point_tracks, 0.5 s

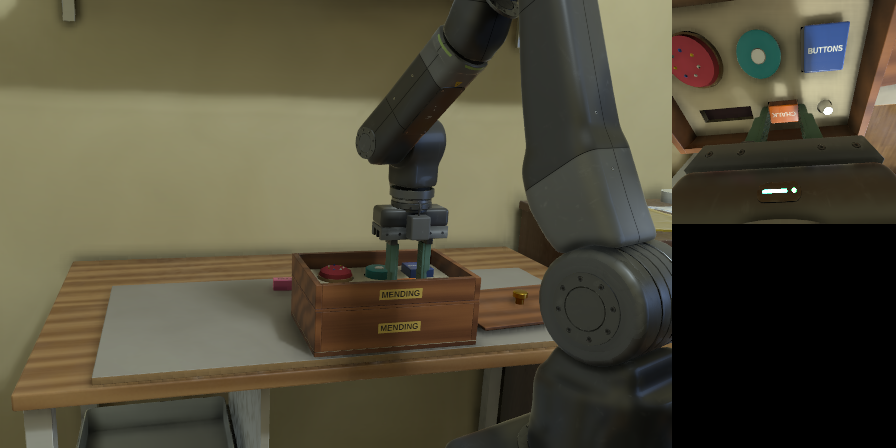R 114 90 1017, -3 97 22, 97 -3 26, 39. Base. Camera 421, 4 -97 -22
0: (410.0, 206.0, 0.990)
1: (388.4, 279.9, 1.009)
2: (422.5, 278.1, 1.024)
base: (0.000, 0.000, 0.000)

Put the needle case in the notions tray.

0: (409.9, 206.6, 0.991)
1: (385.0, 280.5, 1.008)
2: (425.5, 278.4, 1.027)
